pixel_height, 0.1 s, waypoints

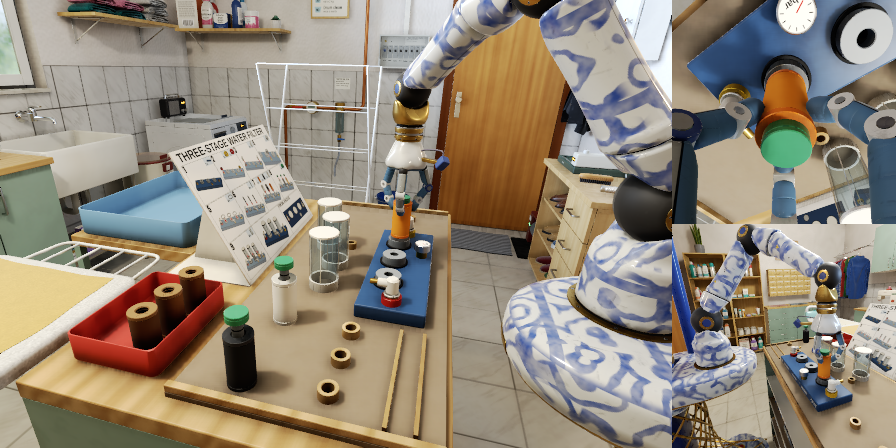R 157 289 834, 1 100 0, -98 1 -21, 34, tips 0 -24 145, 23 13 145, -22 13 145. Base. Camera 422, 1 37 93, 100 -2 0

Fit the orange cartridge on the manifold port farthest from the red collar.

R401208127500499500486t500499500i499500500m501500500 B500500500
